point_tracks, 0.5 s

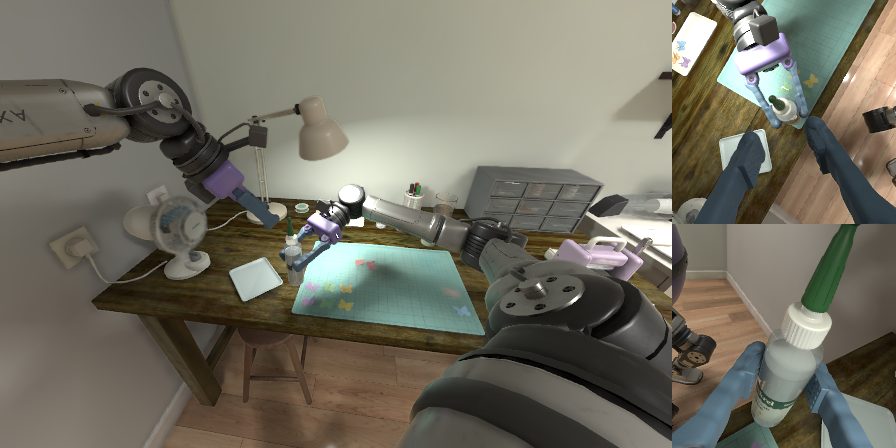R -98 79 528, -67 65 -36, -69 -38 61, 33. L -133 -21 423, 40 53 75, 59 48 -65, 38. Camera 521, 0 -85 -53
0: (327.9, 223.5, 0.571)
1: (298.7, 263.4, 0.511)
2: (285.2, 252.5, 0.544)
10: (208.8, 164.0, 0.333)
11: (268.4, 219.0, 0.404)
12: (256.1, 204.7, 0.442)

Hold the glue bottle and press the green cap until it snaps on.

0: (327.4, 223.5, 0.570)
1: (297.4, 262.8, 0.512)
2: (285.3, 253.0, 0.540)
10: (239.6, 186.2, 0.380)
11: (291.0, 228.6, 0.453)
12: (275.9, 217.1, 0.490)
